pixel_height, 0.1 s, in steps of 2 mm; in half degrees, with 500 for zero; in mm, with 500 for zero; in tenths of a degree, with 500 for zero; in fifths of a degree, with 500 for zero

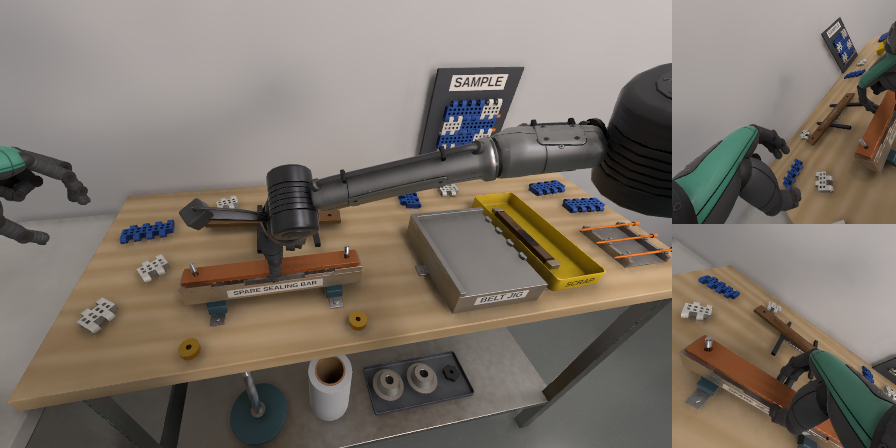R -93 380 359, -9 100 -3, -19 1 98, 30, tips 16 24 124, 23 69 125, 6 69 125, -10 42 56, -21 38 54. L -360 253 322, 11 94 33, -30 35 -89, 50, tips 15 -14 124, 24 -79 125, 6 -80 126, -10 -40 66, -21 -39 59. Base. Head -12 31. Camera 1301, 2 63 78, 100 -3 0

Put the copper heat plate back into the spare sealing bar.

R273262463500500500505t500496500i500504500m500504500r500500501l501500500 L056214524500500500499t500500500i500500500m500500500r500500500l500500500 B500500500
